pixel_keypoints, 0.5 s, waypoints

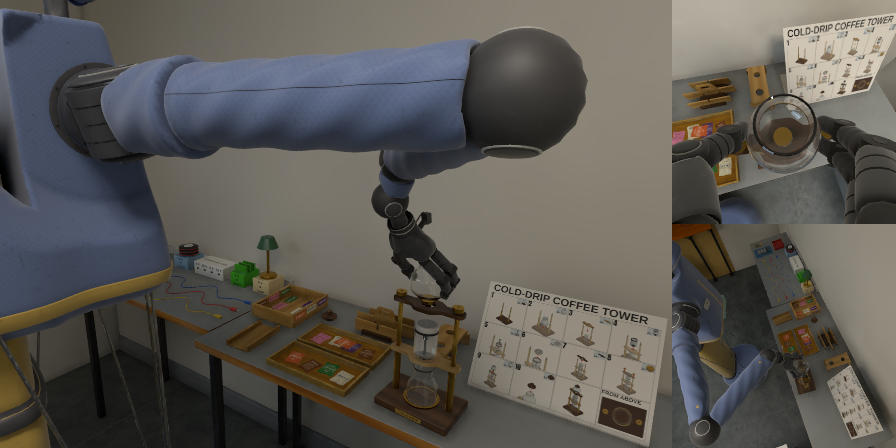R 223 136 1050, 42 70 57, 65 21 -74, 83, tips 0 -55 176, 15 51 178, -15 51 178. Base. Camera 735, 2 -97 -25

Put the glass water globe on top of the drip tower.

R574537501577579496606595506t500516499i500487499m500487499 B500500500
